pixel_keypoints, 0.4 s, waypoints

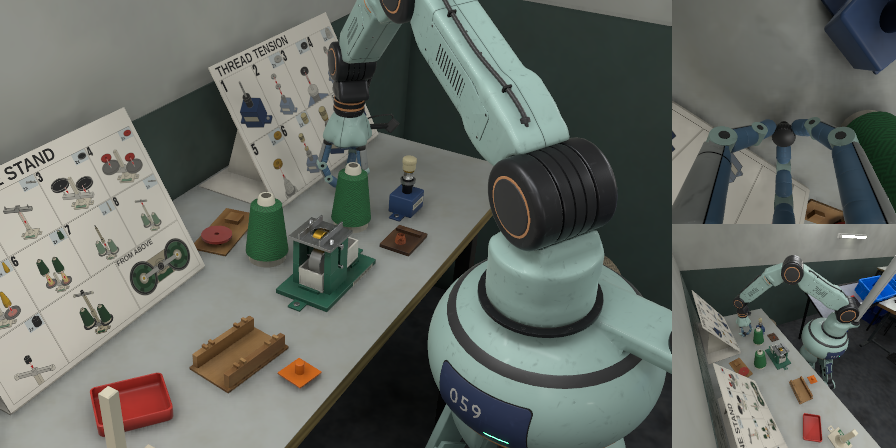R 19 -88 1633, -4 85 53, -30 49 -81, 21, tips 0 -19 146, 16 9 146, -16 9 146. Base. Camera 808, 3 -85 -52

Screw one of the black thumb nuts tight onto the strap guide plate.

R519305443510372456507385465t500507497i491495495m509496496
